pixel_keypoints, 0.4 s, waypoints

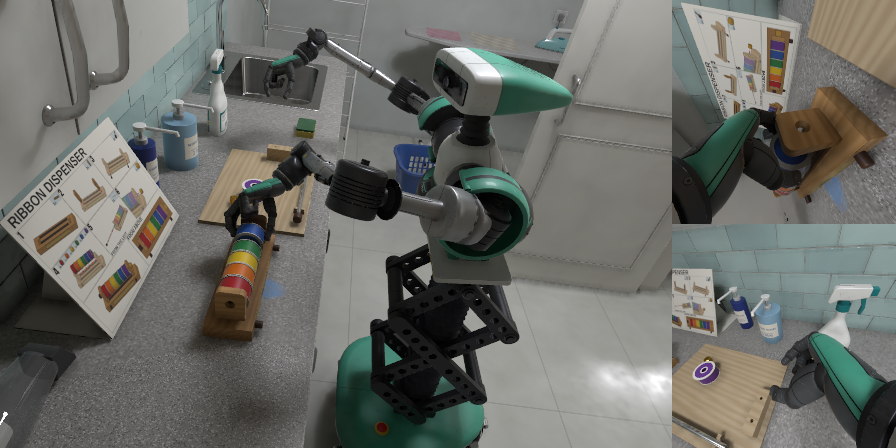R -183 -404 1542, -12 99 -7, -99 -13 -4, 22, tips 15 21 125, 15 73 125, 6 43 74, -10 40 66, -21 39 60. L -199 21 1154, -12 97 -19, 99 13 3, 62, tips 15 -8 124, 24 -86 125, 6 -85 125, -10 -43 56, -22 -42 51. Base. Camera 1725, 13 -80 -59

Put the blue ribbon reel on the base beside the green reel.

R446249500448306500433303500t500499500i500500500m500500500r500500500l500500500 L421444501428521499399515499t502478498i499512499m500510498r500500500l501501500 B500500500
